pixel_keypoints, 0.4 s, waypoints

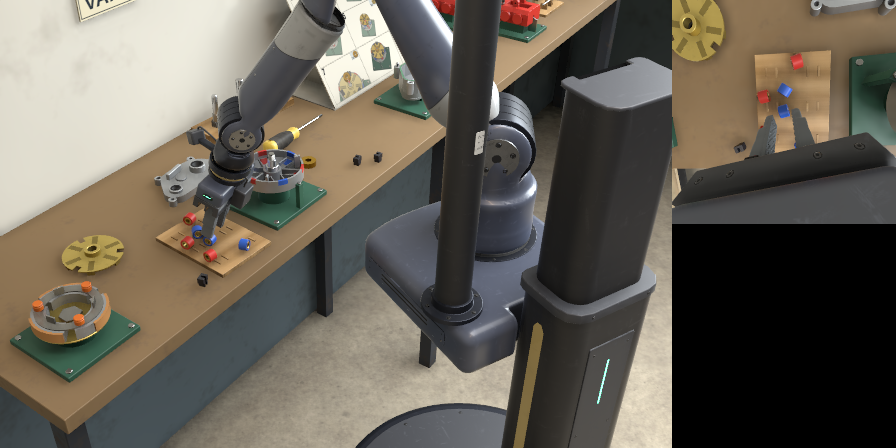R -211 1 1450, -29 70 66, 41 -53 74, 25. Base. Camera 894, -1 -81 -58

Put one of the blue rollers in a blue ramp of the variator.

R389438509369523509383503509 B500500500
